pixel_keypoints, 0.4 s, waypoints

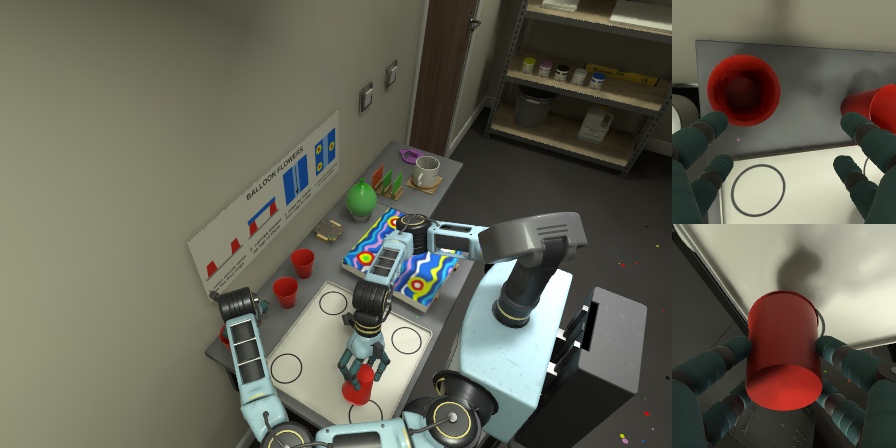R 63 360 1002, -6 92 40, 84 -17 52, 44, tips 19 -30 130, 19 30 131, -19 28 131, -19 -28 130. L -227 251 1088, -10 37 93, 53 -77 36, 80, tips 19 48 131, 19 -48 131, -19 -48 131, -19 47 131. Base. Camera 1095, -1 -70 -71

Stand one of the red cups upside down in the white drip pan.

R525719483520776509538760492t500503499i500493499m500497499r500504499 L402624520412628517384674491t500500500i500500500m500501500r500500500 B500500500
